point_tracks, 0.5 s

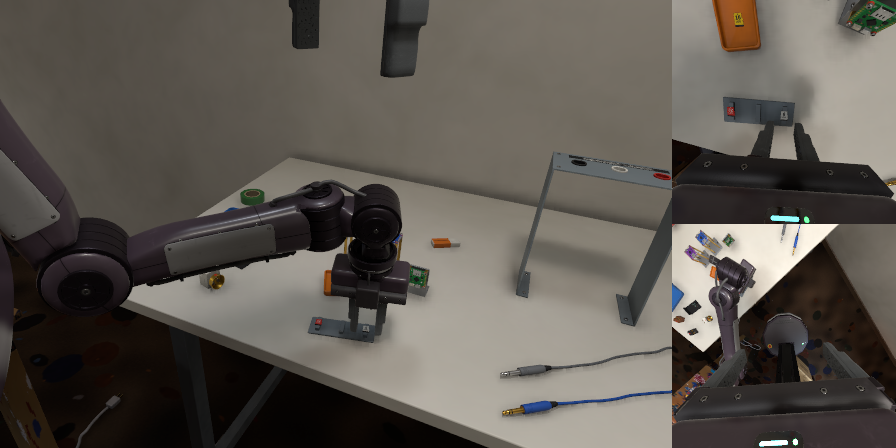R 7 -127 314, -4 87 49, 52 43 -74, 110. L 49 160 717, -2 83 56, 98 11 -13, 28. Camera 1323, 4 -87 -49
0: (355.0, -183.8, 0.255)
1: (301.9, 30.5, 0.362)
2: (403.2, 56.0, 0.266)
10: (370.4, 265.0, 0.650)
11: (380.5, 325.4, 0.714)
12: (350.6, 321.1, 0.720)

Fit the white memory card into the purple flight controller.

0: (355.1, -183.8, 0.255)
1: (302.0, 30.5, 0.362)
2: (403.4, 56.1, 0.266)
10: (370.4, 265.4, 0.652)
11: (380.5, 325.5, 0.716)
12: (350.7, 321.2, 0.722)
